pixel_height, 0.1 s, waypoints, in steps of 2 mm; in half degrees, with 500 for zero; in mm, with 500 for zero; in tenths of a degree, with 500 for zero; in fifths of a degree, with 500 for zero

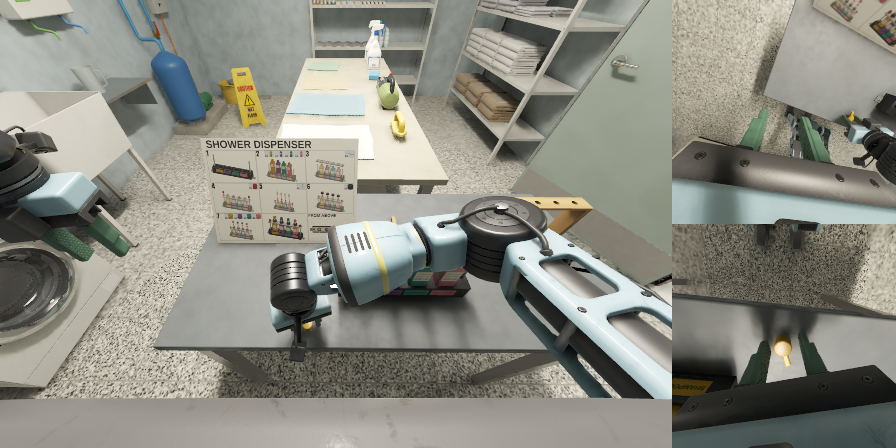R -67 536 172, 1 100 0, -95 1 -32, 39. L -358 279 199, 1 100 1, 99 -1 16, 42. Base. Head 0 48. Camera 1334, 0 74 67, 100 0 0

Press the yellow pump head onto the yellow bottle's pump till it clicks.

R306324397500500500497 L100249527500500500500 B500500500 E497497
